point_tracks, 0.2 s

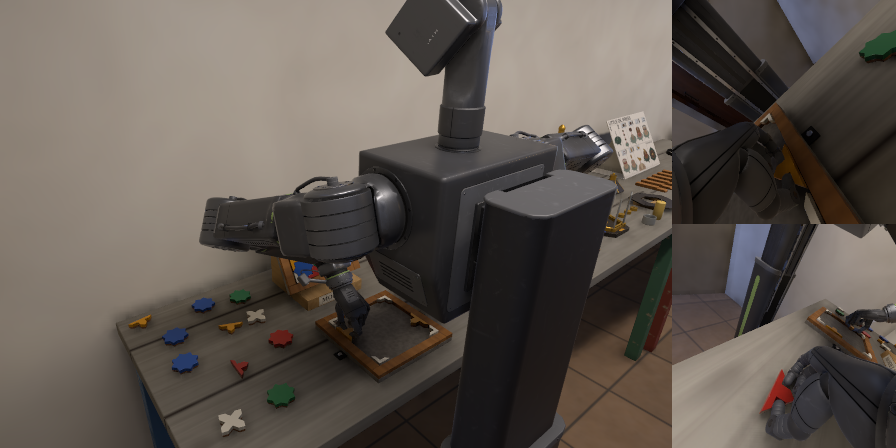R 426 193 1240, 15 95 28, -67 30 -67, 12, tips 14 22 91, 14 57 92, 5 37 62, -8 33 55, -18 32 50. L 31 259 1065, 0 91 41, -60 -33 73, 6, tips 14 -25 91, 15 -50 92, 5 -38 53, -9 -36 47, -18 -35 43. Base. Camera 695, 0 -91 -41
0: (488.7, 252.8, 1.207)
1: (494.0, 291.5, 1.251)
2: (488.8, 296.3, 1.229)
3: (0.014, 0.022, 0.091)
4: (0.014, 0.057, 0.092)
5: (0.005, 0.037, 0.062)
6: (-0.008, 0.033, 0.055)
7: (-0.018, 0.032, 0.050)
10: (348.6, 290.2, 1.016)
11: (344.7, 331.0, 1.075)
12: (351.7, 336.7, 1.055)
13: (0.014, -0.025, 0.091)
14: (0.015, -0.050, 0.092)
15: (0.005, -0.038, 0.053)
16: (-0.009, -0.036, 0.047)
17: (-0.018, -0.035, 0.043)
base: (0.000, 0.000, 0.000)

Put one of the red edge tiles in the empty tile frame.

0: (488.7, 252.8, 1.207)
1: (493.7, 291.8, 1.250)
2: (489.0, 296.0, 1.230)
3: (0.014, 0.024, 0.091)
4: (0.015, 0.052, 0.092)
5: (0.005, 0.036, 0.062)
7: (-0.018, 0.032, 0.049)
10: (348.4, 290.3, 1.015)
11: (344.2, 330.9, 1.075)
12: (351.9, 337.1, 1.054)
13: (0.014, -0.023, 0.091)
14: (0.015, -0.052, 0.092)
16: (-0.009, -0.036, 0.046)
